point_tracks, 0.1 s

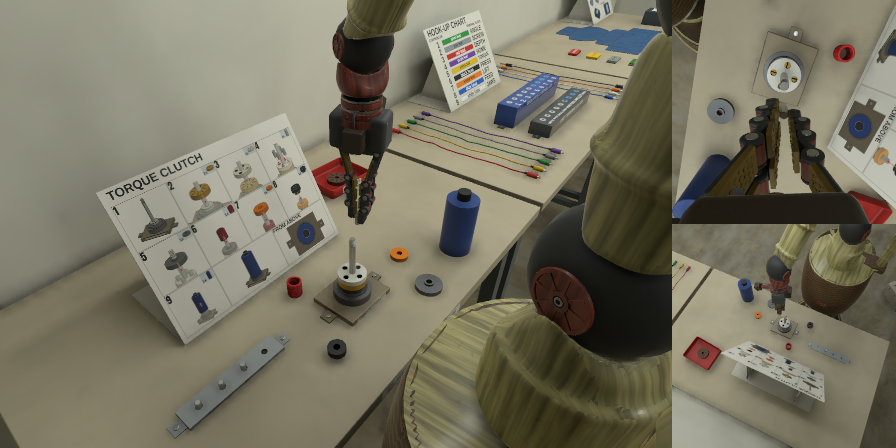R 40 -29 771, 1 81 59, -94 -20 28, 8. Base. Camera 638, -2 -80 -60
0: (359.4, 144.9, 0.700)
1: (365.3, 208.3, 0.767)
2: (350.1, 205.3, 0.775)
base: (0.000, 0.000, 0.000)

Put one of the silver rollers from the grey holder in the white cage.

0: (364.8, 160.0, 0.722)
1: (368.5, 219.5, 0.791)
2: (358.0, 217.5, 0.797)
